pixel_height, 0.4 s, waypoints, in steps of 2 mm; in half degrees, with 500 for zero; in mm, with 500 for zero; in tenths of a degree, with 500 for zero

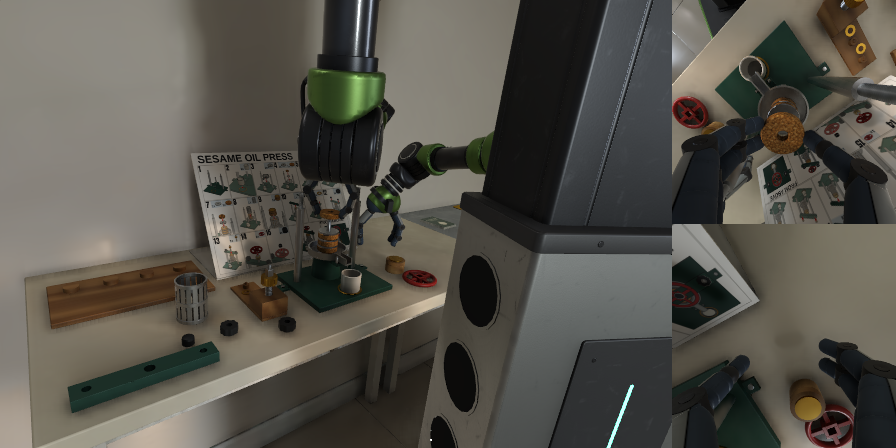R 140 365 999, -4 99 13, 96 0 26, 76, tips 0 -47 146, 12 46 147, -12 46 147. L 6 250 858, 0 100 0, -99 0 13, 41, tips 0 29 145, 12 -29 146, -12 -28 146. Base. Camera 1242, 2 31 95, 100 -8 0

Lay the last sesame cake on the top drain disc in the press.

R376238439500500500501t500500500i500501500m500501500 L328214490501500500485t500496499i500505499m500503499 B500500500
